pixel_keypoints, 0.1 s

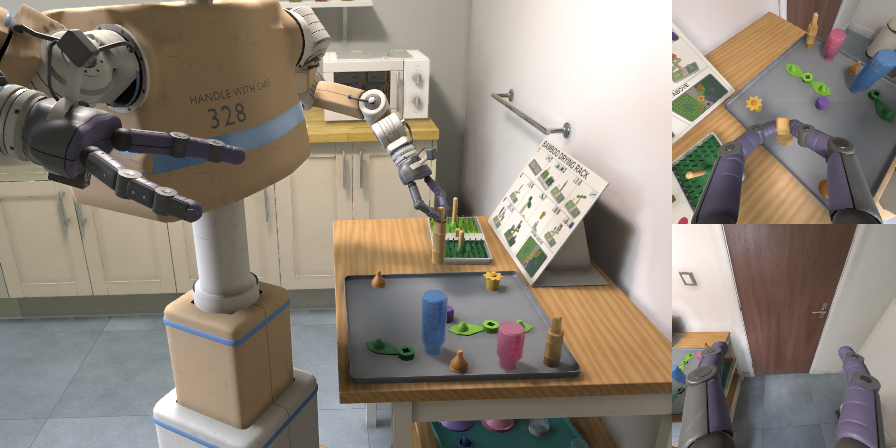R -107 -39 505, 96 28 4, -7 38 -92, 126, tips 0 -74 146, 0 74 147. L 242 -23 1399, 48 86 -17, -71 27 -65, 7, tips 0 12 145, 0 -12 146. Base. Camera 713, -2 -92 -38

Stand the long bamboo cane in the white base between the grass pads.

R236370500 L581404521606467528611464525t500479489i500531482
